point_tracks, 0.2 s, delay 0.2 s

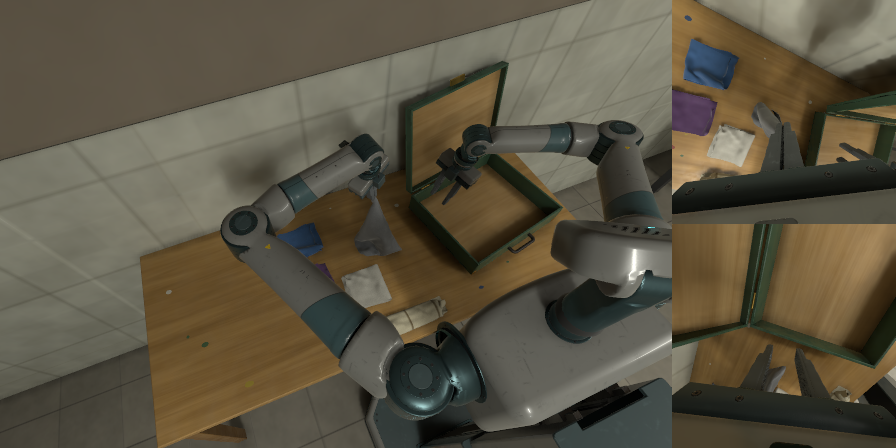R 354 -96 1204, -15 53 84, 65 69 -32, 41. L 111 -92 1102, 15 31 94, 60 -78 17, 2. Base. Camera 1168, -4 -54 -84
0: (454.4, 171.8, 1.104)
1: (432.6, 188.8, 1.214)
2: (445.9, 200.7, 1.195)
10: (368.2, 176.5, 0.989)
11: (372.7, 190.7, 1.103)
12: (368.6, 196.1, 1.100)
base: (0.000, 0.000, 0.000)

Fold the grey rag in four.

0: (454.4, 171.8, 1.104)
1: (432.6, 188.8, 1.214)
2: (446.0, 200.7, 1.194)
10: (359.8, 190.8, 1.018)
11: (366.9, 202.5, 1.132)
12: (363.1, 208.5, 1.128)
